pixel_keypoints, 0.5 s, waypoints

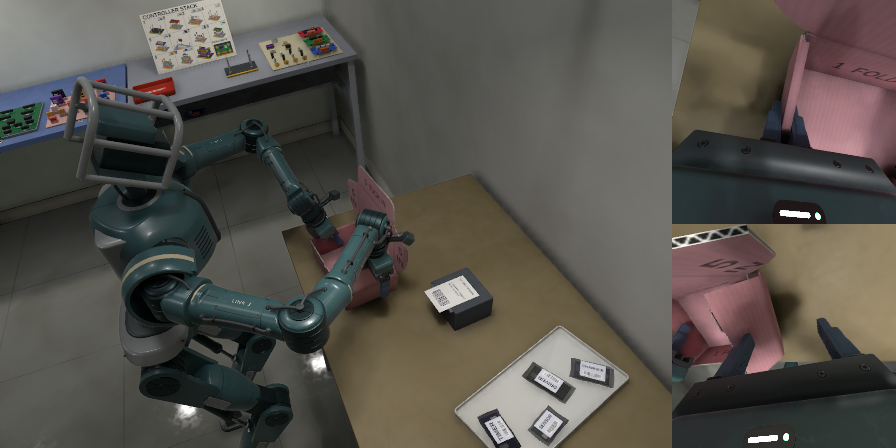R 100 137 1297, 9 66 75, 41 66 -63, 88. L 6 47 1556, 49 51 71, 40 59 -70, 9. Base. Camera 1113, -12 -73 -67

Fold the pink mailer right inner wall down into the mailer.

R516532548524552541541589541 L481493501503526503500519499 B499500500
